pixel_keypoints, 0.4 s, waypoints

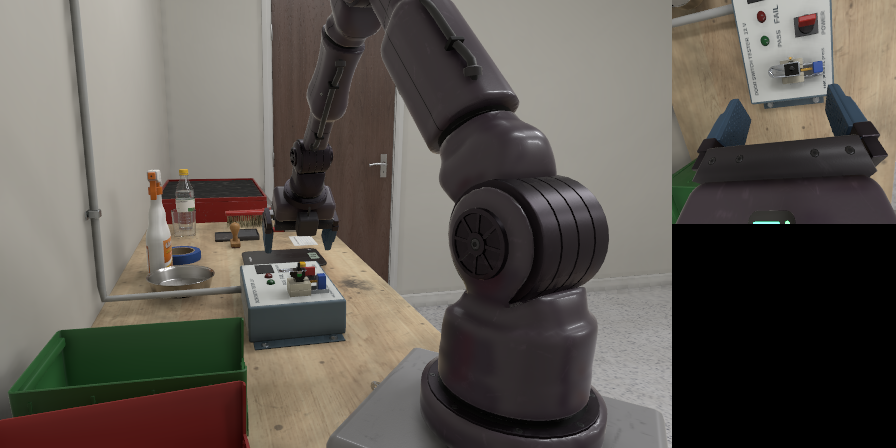R -67 27 839, -17 71 69, 96 -4 27, 94. Camera 393, 1 -98 -21

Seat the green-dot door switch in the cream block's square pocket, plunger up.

R470439496429520496493516496
